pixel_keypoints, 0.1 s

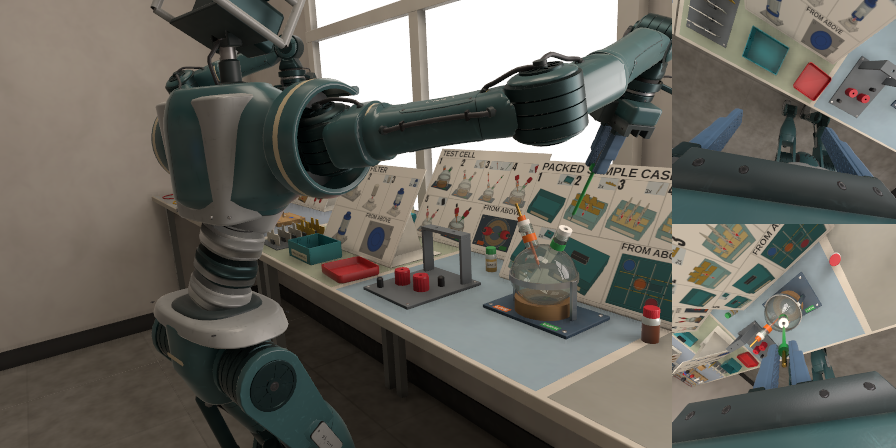R 444 -103 890, -15 82 55, 11 57 -82, 15. L -98 -239 1355, 9 97 23, 71 10 -69, 110. Base. Camera 448, -9 -97 -23

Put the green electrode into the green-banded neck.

R788314506754410499760418512 L456290500 B500500500
